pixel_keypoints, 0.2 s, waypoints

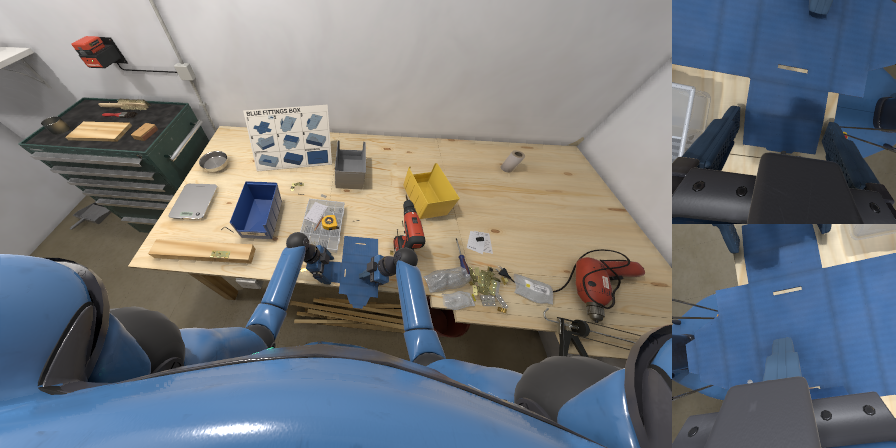R 108 208 890, -52 42 74, 11 -83 55, 0. L -31 185 908, 44 54 72, -11 83 -55, 94. Base. Camera 1685, 0 -56 -83

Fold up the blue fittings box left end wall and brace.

R546564504526582500526571508 L477548503490590499493546507 B500500500
